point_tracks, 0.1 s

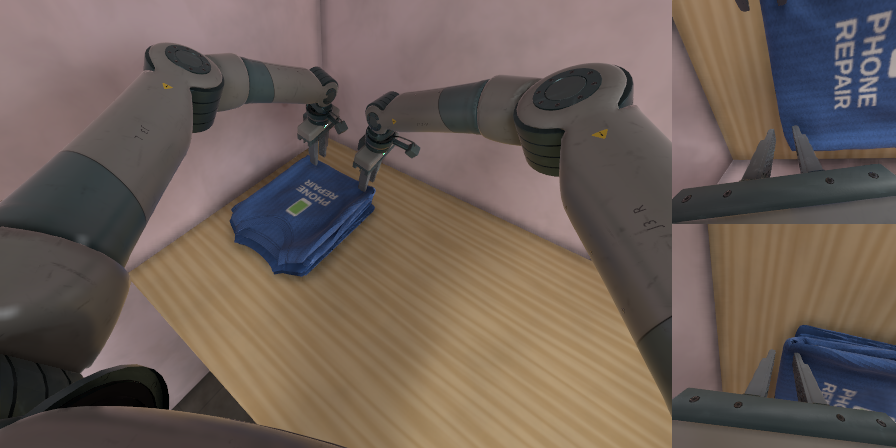R 91 -123 838, -6 43 90, -62 69 -37, 32. L -57 -216 915, -7 43 90, -62 69 -37, 32. Base. Head 15 50. Camera 641, 0 -64 -77
0: (373.4, 154.7, 0.730)
1: (370.9, 175.4, 0.848)
2: (360.7, 186.8, 0.828)
10: (317.8, 128.5, 0.807)
11: (312.1, 160.5, 0.905)
12: (322.4, 150.8, 0.924)
base: (0.000, 0.000, 0.000)
head: (0.261, 0.872)

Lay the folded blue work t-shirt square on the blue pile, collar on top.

0: (374.1, 153.2, 0.729)
1: (372.8, 172.3, 0.848)
2: (362.6, 184.2, 0.831)
10: (318.1, 127.0, 0.805)
11: (314.1, 158.2, 0.907)
12: (324.1, 147.8, 0.924)
